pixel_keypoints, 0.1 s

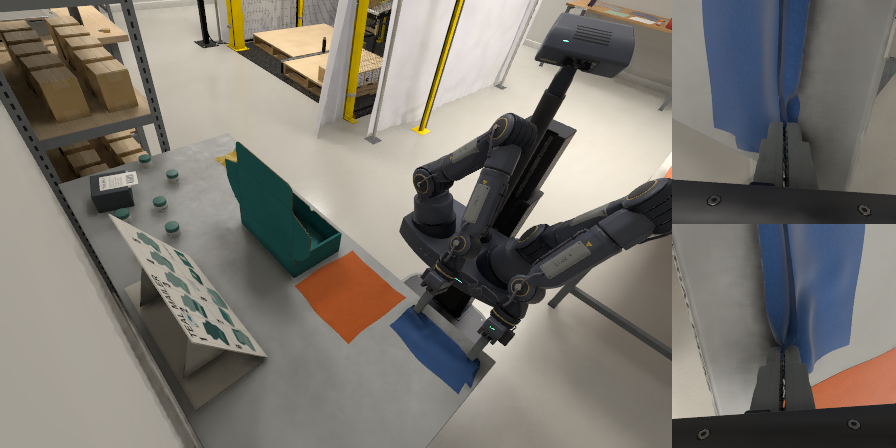R 241 242 1032, -49 82 29, -56 -4 -83, 2. L 362 345 945, -48 83 29, 57 4 82, 2. Base. Camera 885, 10 -72 -69

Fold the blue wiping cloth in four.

R607572497585619497583621504 L664639496638688497637690504 B500500500
